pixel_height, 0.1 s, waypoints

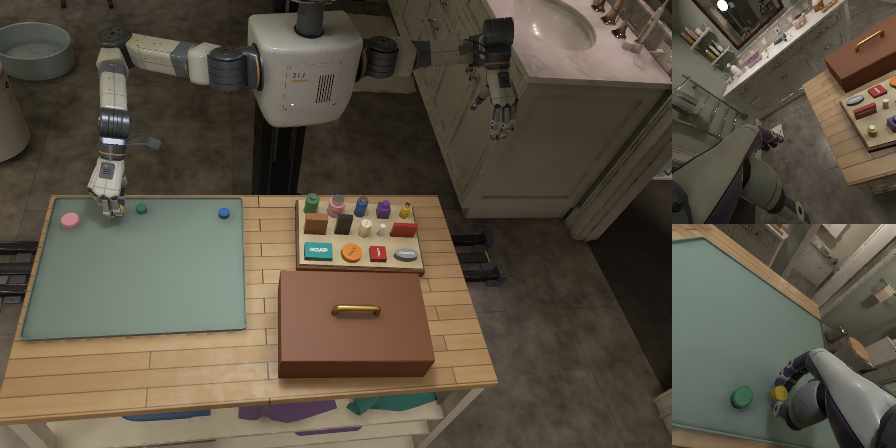R -401 1117 884, 0 100 0, -9 0 -100, 16, tips 15 31 124, 24 62 126, 6 62 125, -10 40 60, -21 39 54. L 532 854 1085, 0 100 0, -34 0 94, 96, tips 15 12 123, 21 -106 124, 4 -106 125, -13 -107 122, -28 -104 102. Base. Camera 1153, 12 77 62, 99 -15 0

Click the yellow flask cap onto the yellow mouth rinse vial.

R137207066500489500485t500513497i499494498m500493497r500501497l500500499 L483120299 B500500500
